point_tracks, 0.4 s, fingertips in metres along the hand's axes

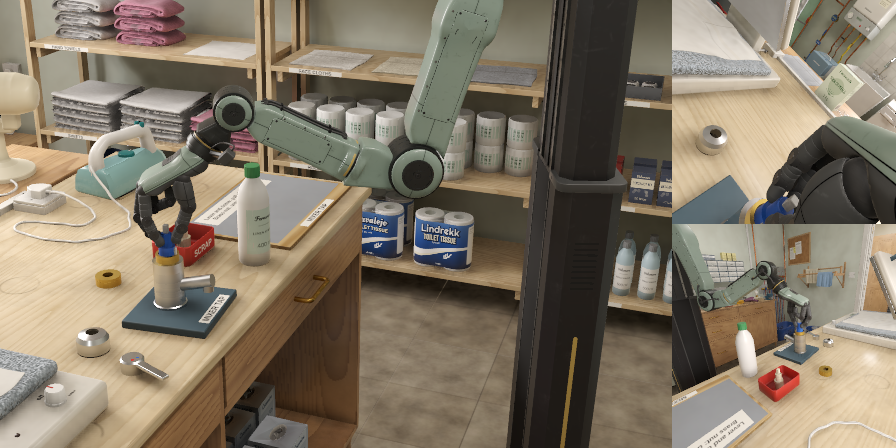R -306 20 1707, -3 93 38, -99 1 -10, 9, tips 19 40 148, 31 67 150, 8 69 149, -14 51 68. Camera 850, 1 -92 -40
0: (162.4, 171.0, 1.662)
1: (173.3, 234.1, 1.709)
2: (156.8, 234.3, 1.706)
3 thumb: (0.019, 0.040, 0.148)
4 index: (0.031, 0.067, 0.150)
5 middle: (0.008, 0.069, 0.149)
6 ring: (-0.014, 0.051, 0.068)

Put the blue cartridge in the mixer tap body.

0: (162.9, 182.5, 1.671)
1: (171.2, 245.0, 1.717)
2: (160.0, 245.2, 1.715)
3 thumb: (0.022, 0.063, 0.140)
4 index: (0.029, 0.056, 0.145)
5 middle: (0.007, 0.058, 0.144)
